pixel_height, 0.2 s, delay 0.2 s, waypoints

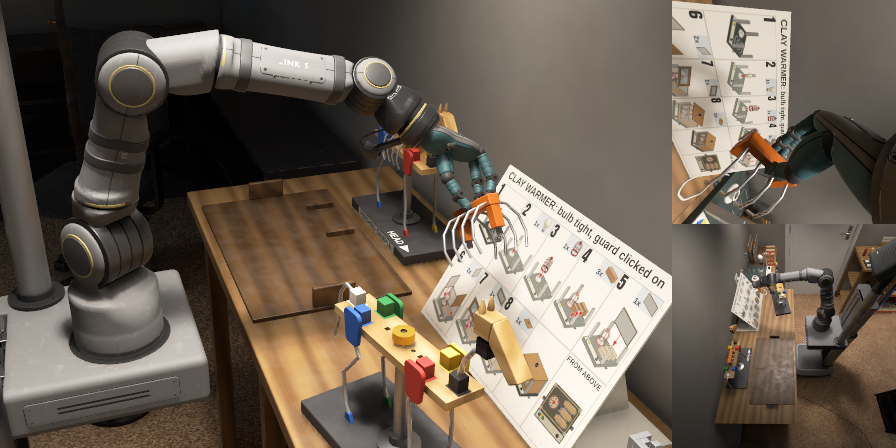R 195 452 996, 32 73 -61, 89 -1 45, 14, tips 12 20 105, 20 45 106, 6 47 106. Base. Camera 761, 0 44 90, 100 0 0

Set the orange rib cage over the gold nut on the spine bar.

R463221308523512521486t501511498i498490496m500498498 B500500500
